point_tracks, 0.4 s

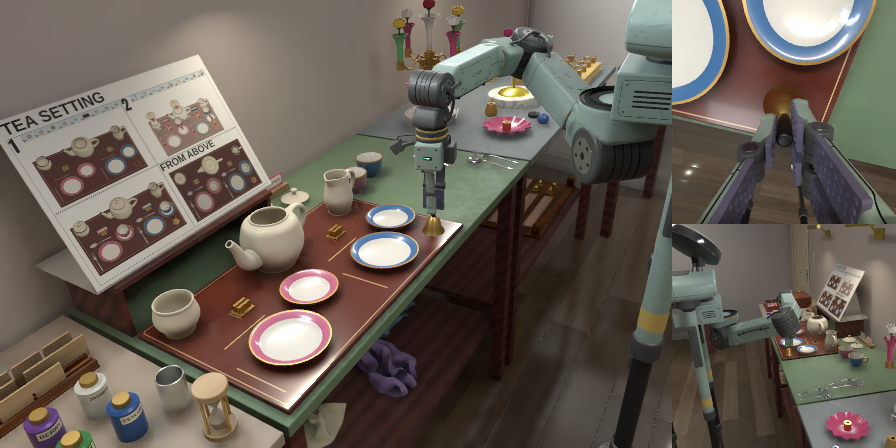R 203 -43 1202, 9 87 49, 34 -49 80, 11. Base. Camera 643, -9 -87 -49
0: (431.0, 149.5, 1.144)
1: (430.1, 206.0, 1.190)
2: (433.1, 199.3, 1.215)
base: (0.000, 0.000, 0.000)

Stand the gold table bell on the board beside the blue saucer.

0: (431.1, 149.8, 1.144)
1: (429.3, 208.1, 1.184)
2: (433.9, 197.8, 1.222)
